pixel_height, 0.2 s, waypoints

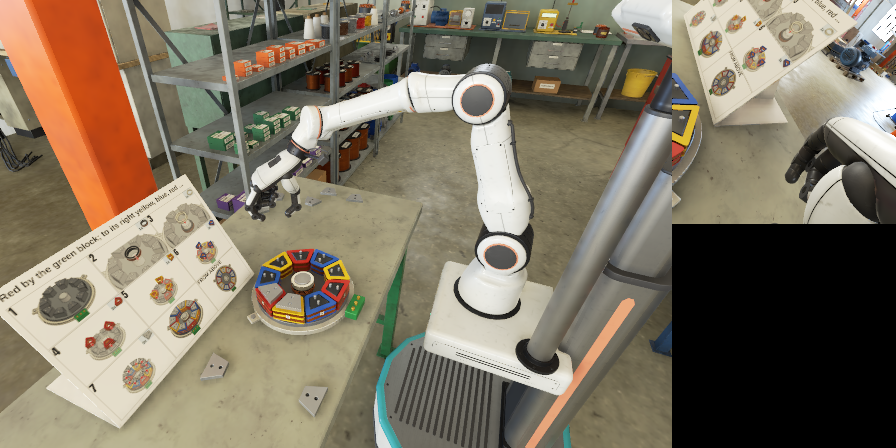R -172 592 864, -1 100 -3, -95 -2 -32, 33, tips 22 29 161, 22 104 162, 9 62 105, -14 57 94, -30 56 85. Base. Camera 660, 0 58 81, 100 0 0

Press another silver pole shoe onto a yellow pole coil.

R273209056502507500500t500500500m500500500r500500500l500500500
